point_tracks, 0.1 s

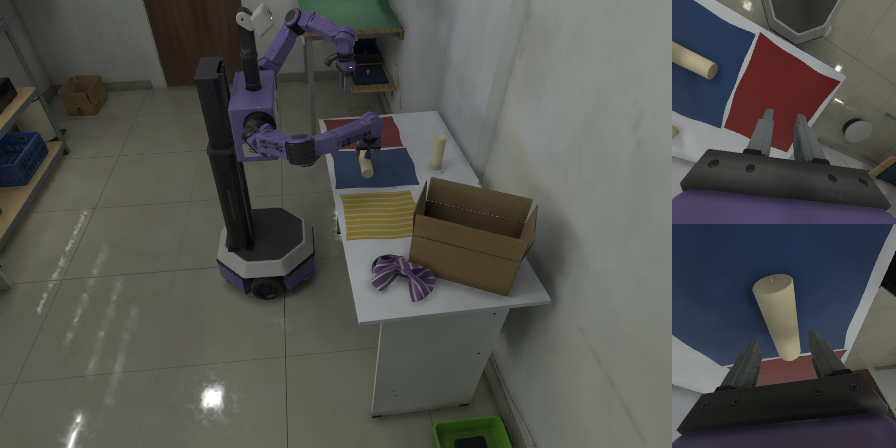R 125 -284 1818, -3 39 92, -100 7 -6, 66. L 41 -590 1911, 1 73 68, -39 -63 68, 30. Base. Camera 1102, -1 -73 -68
0: (368.3, 137.1, 1.707)
1: (375.9, 153.3, 1.820)
2: (355.2, 154.4, 1.815)
10: (344.6, 59.1, 1.829)
11: (342.1, 84.1, 1.928)
12: (346.7, 88.9, 1.894)
base: (0.000, 0.000, 0.000)

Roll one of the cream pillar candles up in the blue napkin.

0: (368.5, 135.6, 1.695)
1: (376.1, 153.1, 1.805)
2: (355.3, 154.2, 1.800)
10: (343.5, 67.8, 1.831)
11: (339.9, 92.6, 1.928)
12: (346.7, 97.0, 1.898)
